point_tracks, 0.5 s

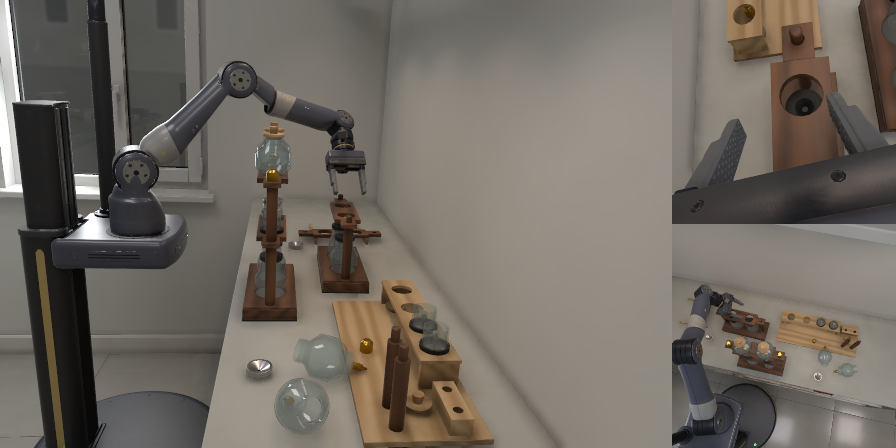R 39 -99 1480, 12 92 -38, -96 1 -27, 74. Base. Camera 1399, 5 -96 -28
0: (343.3, 152.9, 1.526)
1: (364.1, 188.9, 1.493)
2: (332.9, 188.8, 1.467)
base: (0.000, 0.000, 0.000)

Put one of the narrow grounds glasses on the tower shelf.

0: (344.3, 133.5, 1.415)
1: (372.9, 170.3, 1.409)
2: (346.0, 172.5, 1.354)
